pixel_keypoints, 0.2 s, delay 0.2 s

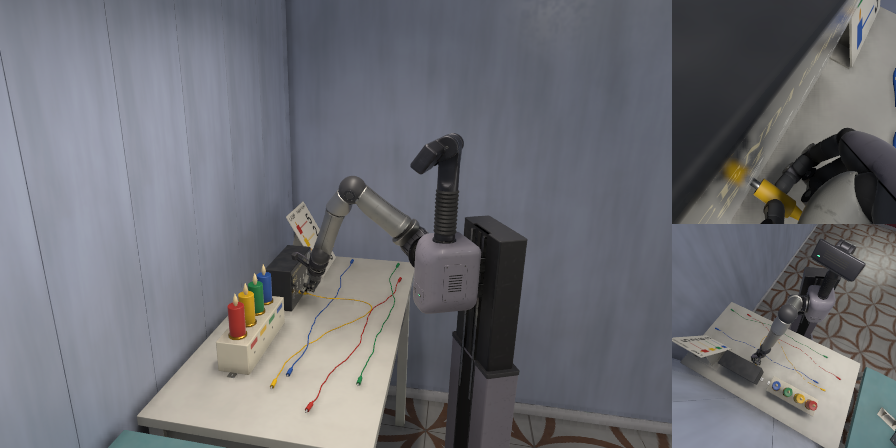R -125 262 1898, -48 88 7, 24 6 97, 2, tips 14 28 91, 16 48 92, 5 38 53, -9 36 47. Base. Camera 881, -1 -95 -31

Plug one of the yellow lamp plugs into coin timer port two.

R480560500464602503465601498t505523485i504479483m500500500r500500500 B500500500
